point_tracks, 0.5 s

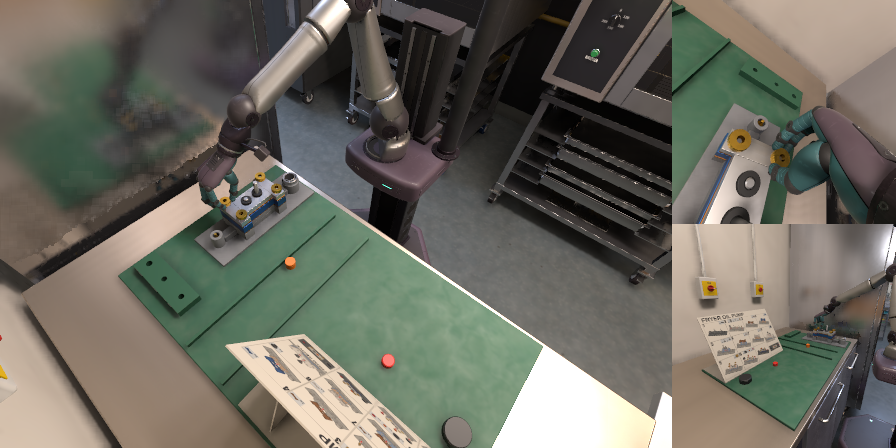R -286 -57 919, -3 61 79, -74 52 -43, 18, tips 17 25 124, 25 56 125, 7 60 128, -10 43 56, -22 42 51. Base. Camera 817, 2 -61 -79
0: (211.5, 165.9, 0.824)
1: (229.4, 196.9, 0.927)
2: (216.4, 204.2, 0.911)
3: (0.017, 0.025, 0.124)
4: (0.025, 0.056, 0.125)
5: (0.007, 0.060, 0.128)
6: (-0.010, 0.043, 0.056)
7: (-0.022, 0.042, 0.051)
base: (0.000, 0.000, 0.000)

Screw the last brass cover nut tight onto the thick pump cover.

0: (212.4, 165.0, 0.827)
1: (228.2, 198.0, 0.926)
2: (219.4, 201.0, 0.919)
3: (0.019, 0.043, 0.119)
4: (0.021, 0.044, 0.120)
5: (0.005, 0.037, 0.115)
6: (-0.011, 0.042, 0.056)
